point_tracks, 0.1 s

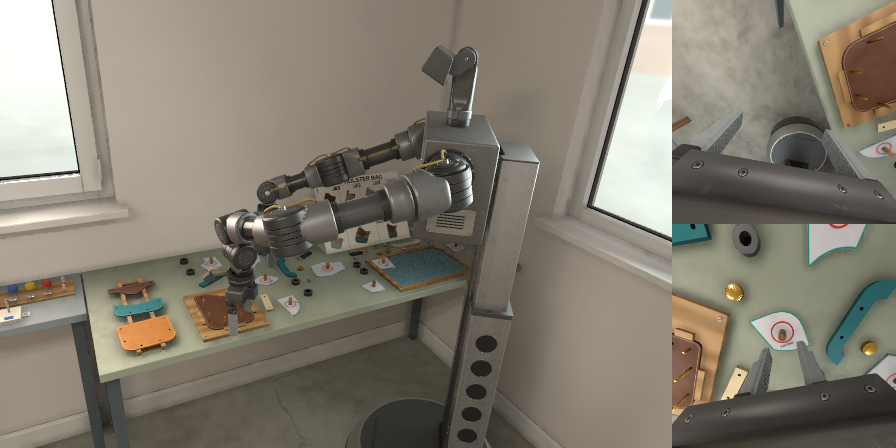R -246 156 1853, -6 91 41, 46 -34 82, 36. L -264 265 1433, -5 91 41, 17 -39 90, 110. Base. Camera 970, 5 -91 -41
0: (266.9, 236.2, 1.804)
1: (262.4, 269.3, 1.830)
2: (271.1, 263.0, 1.876)
10: (239.3, 280.7, 1.384)
11: (247.9, 305.3, 1.491)
12: (232.3, 331.5, 1.374)
base: (0.000, 0.000, 0.000)

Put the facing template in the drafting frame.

0: (267.2, 236.2, 1.806)
1: (262.9, 269.2, 1.832)
2: (271.6, 262.9, 1.878)
10: (239.4, 280.6, 1.384)
11: (248.0, 305.3, 1.492)
12: (232.4, 331.5, 1.374)
